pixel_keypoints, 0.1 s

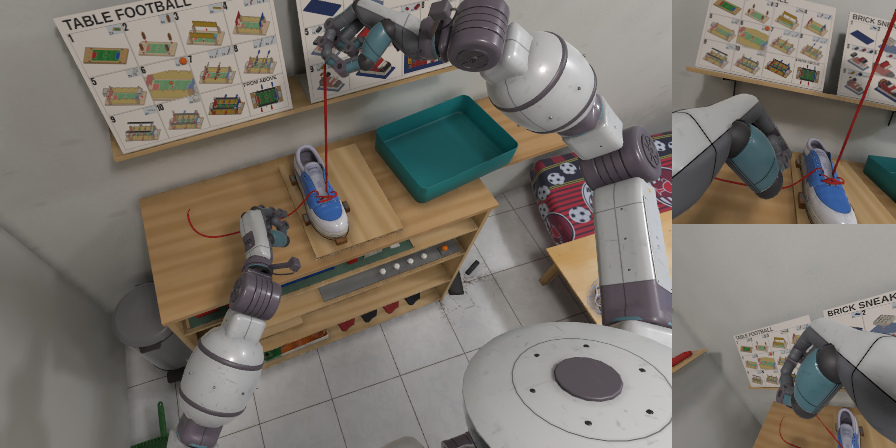R -18 -282 729, -82 48 32, -37 -86 35, 0, tips 24 50 134, 28 65 136, 9 56 78. L -134 -18 1035, 39 -28 88, 62 78 -3, 0, tips 30 -55 100, 26 -60 154, 8 -55 93. Base. Camera 1826, 0 -54 -84

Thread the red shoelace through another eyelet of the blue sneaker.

R548184489491257489486245489t501509495i502490494m500499500 L418509500448494500441481500t500500500i500500500m500500500 B500500500
